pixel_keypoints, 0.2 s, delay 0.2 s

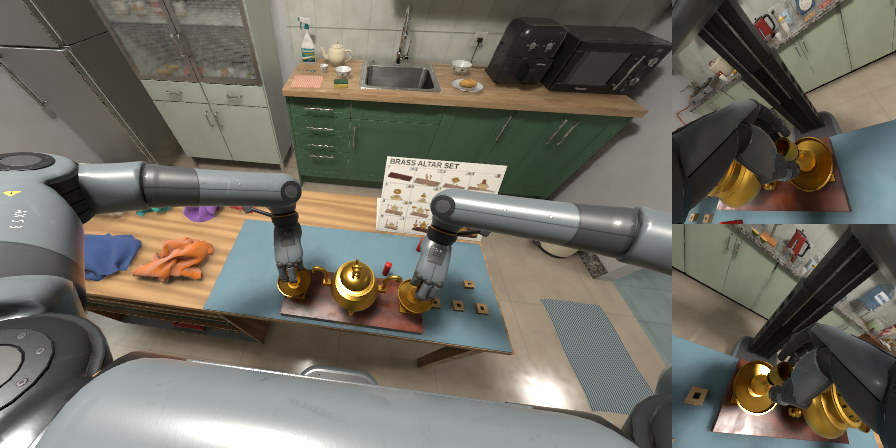R 233 157 588, -2 60 80, -39 73 -56, 42, tips 16 18 124, 26 76 125, 6 76 125, -13 40 65. L -129 120 617, -1 61 79, -21 -77 60, 43, tips 17 -17 124, 26 -76 125, 6 -76 125, -13 -41 64. Base. Camera 772, 0 -60 -80

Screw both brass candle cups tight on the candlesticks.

R604555503581575497594600506t500501500i500498500m500499500r500500502 L445529499445557482460570517t500498500i500502500m500502500r500501502 B500500500
